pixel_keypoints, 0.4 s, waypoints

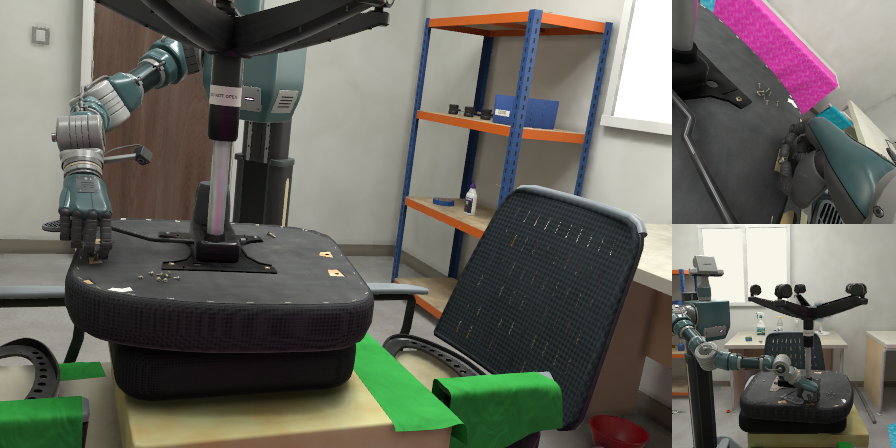R -388 59 1097, -8 99 13, 44 15 -88, 0, tips 13 36 106, 22 54 108, 7 45 74, -10 41 66, -22 39 60. Camera 1144, 11 -97 -21

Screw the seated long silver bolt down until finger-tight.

R262442500258551502260556498t506500499i497500499r500500499l500500500
